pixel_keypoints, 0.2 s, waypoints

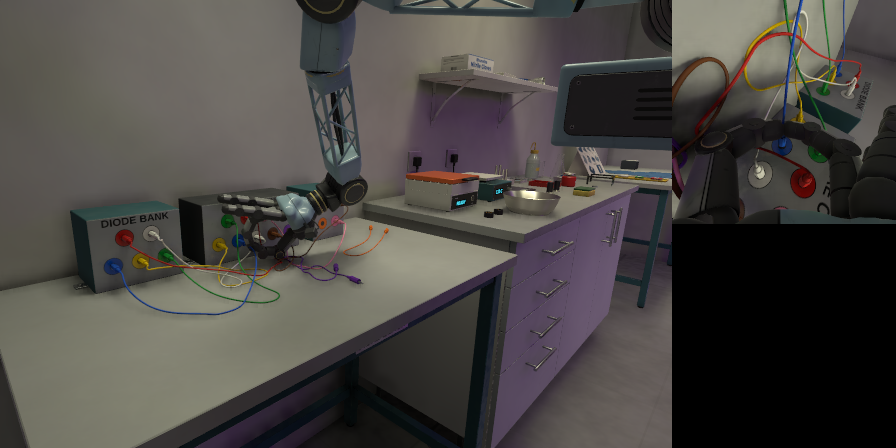R -206 51 959, -83 54 -11, -39 -72 -57, 0, tips 0 -12 159, 30 125 157, 0 7 162, -30 125 157. Camera 330, 2 -97 -24

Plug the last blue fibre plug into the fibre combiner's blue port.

R452488508412533507408524507t500505496i500498501m500491494r500499501
